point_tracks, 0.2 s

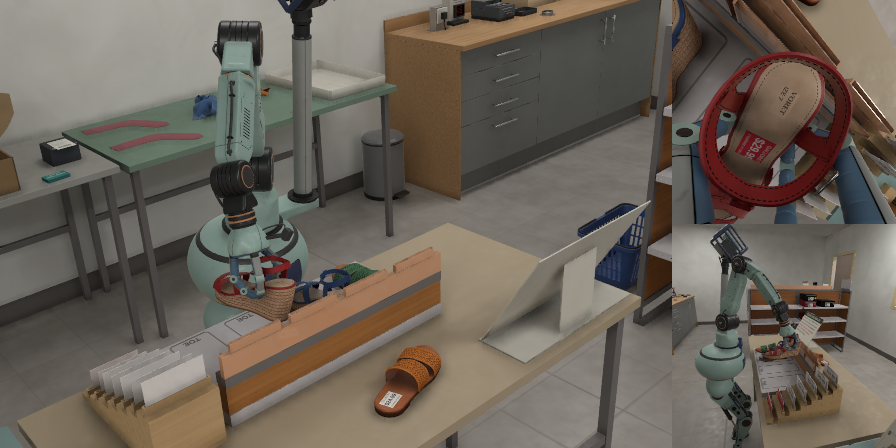R -165 148 1720, 21 96 16, -63 26 -73, 40, tips 0 -58 146, 8 10 143, -9 10 143. Base. Camera 1049, -6 -90 -42
0: (245.9, 237.9, 1.700)
1: (268.2, 286.9, 1.741)
2: (248.7, 295.8, 1.698)
3: (0.000, -0.058, 0.146)
4: (0.008, 0.010, 0.143)
5: (-0.009, 0.010, 0.143)
base: (0.000, 0.000, 0.000)

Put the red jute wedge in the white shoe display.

0: (221.6, 257.6, 1.686)
1: (244.5, 307.1, 1.720)
2: (228.0, 314.6, 1.691)
3: (0.000, -0.031, 0.143)
4: (0.007, -0.010, 0.137)
5: (-0.008, -0.008, 0.138)
